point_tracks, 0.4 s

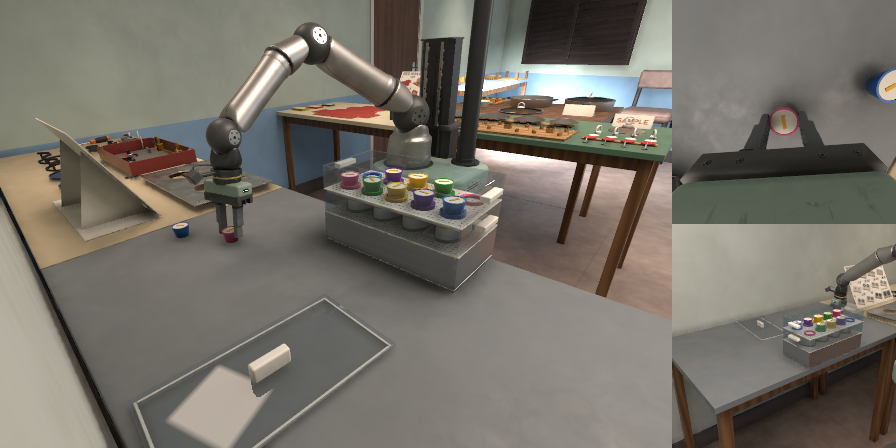R -257 15 865, -3 95 32, -87 -18 46, 40. Base. Camera 405, -4 -90 -43
0: (226.2, 180.7, 0.826)
1: (238.8, 231.5, 0.851)
2: (220.7, 226.9, 0.878)
base: (0.000, 0.000, 0.000)

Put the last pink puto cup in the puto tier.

0: (225.8, 178.5, 0.823)
1: (238.1, 229.5, 0.848)
2: (220.6, 225.1, 0.875)
